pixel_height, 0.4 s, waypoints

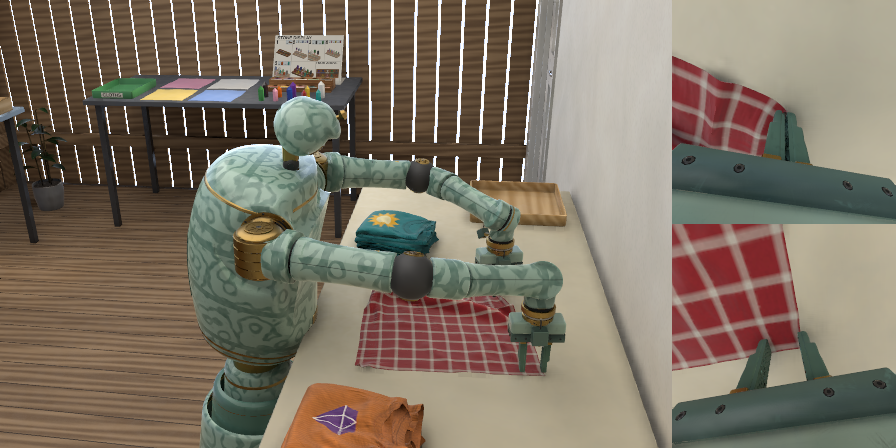R 403 902 1283, 0 100 0, 100 0 -7, 34. L 394 906 1620, 0 100 0, 99 0 10, 2. Base. Camera 919, -1 40 92, 100 3 0

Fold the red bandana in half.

R531367010 L495292010500500500498
